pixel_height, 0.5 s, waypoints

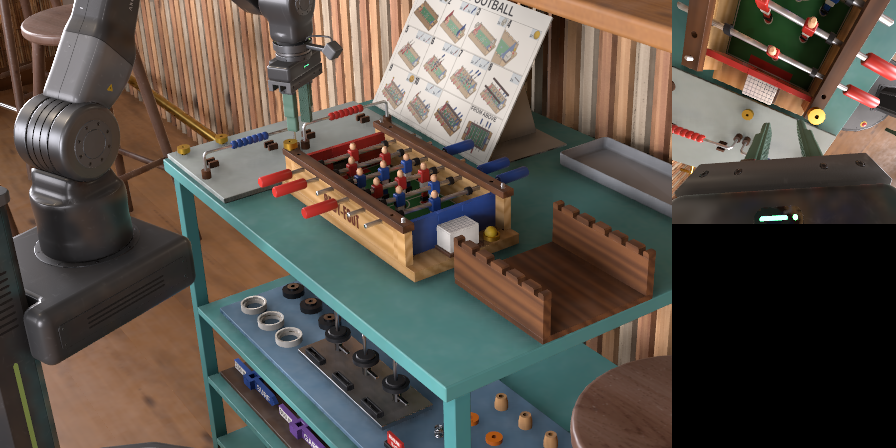R -118 766 1893, 0 100 0, -49 0 -87, 36. Base. Camera 897, -3 46 89, 100 7 0

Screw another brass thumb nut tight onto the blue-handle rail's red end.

R311113120500382500501 B500500500
